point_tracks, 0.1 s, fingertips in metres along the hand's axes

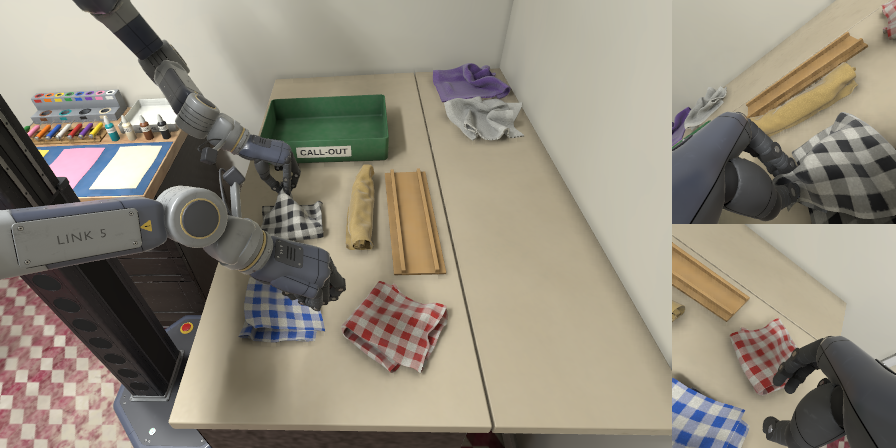R -41 104 636, 6 64 77, 100 -6 -3, 32, tips 15 23 125, 24 70 126, 6 70 125, -10 41 66, -22 40 59. L -110 -78 926, 26 72 64, -96 21 16, 0, tips 14 -34 125, 24 -48 125, 6 -50 125, -10 -43 56, -22 -42 51. Base. Camera 641, -7 -72 -70
0: (298.4, 244.1, 0.544)
1: (291.4, 292.0, 0.637)
2: (325.4, 290.1, 0.635)
3 thumb: (0.015, 0.023, 0.125)
4 index: (0.024, 0.070, 0.126)
5 middle: (0.006, 0.070, 0.125)
6 ring: (-0.010, 0.041, 0.066)
7 little: (-0.022, 0.040, 0.059)
10: (265.8, 142.3, 0.849)
11: (281.5, 188.8, 0.927)
12: (290.0, 186.8, 0.924)
13 thumb: (0.014, -0.034, 0.125)
14 index: (0.024, -0.048, 0.125)
15 middle: (0.006, -0.050, 0.125)
16 ring: (-0.010, -0.043, 0.056)
17 little: (-0.022, -0.042, 0.051)
base: (0.000, 0.000, 0.000)

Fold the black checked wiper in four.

0: (298.5, 244.1, 0.544)
1: (291.5, 292.0, 0.637)
2: (325.4, 290.2, 0.635)
3 thumb: (0.015, 0.022, 0.124)
5 middle: (0.006, 0.071, 0.126)
7 little: (-0.021, 0.040, 0.059)
10: (266.3, 140.7, 0.850)
11: (284.6, 186.8, 0.928)
12: (292.9, 184.5, 0.924)
13 thumb: (0.017, -0.053, 0.118)
14 index: (0.021, -0.040, 0.122)
15 middle: (0.005, -0.041, 0.121)
16 ring: (-0.011, -0.043, 0.056)
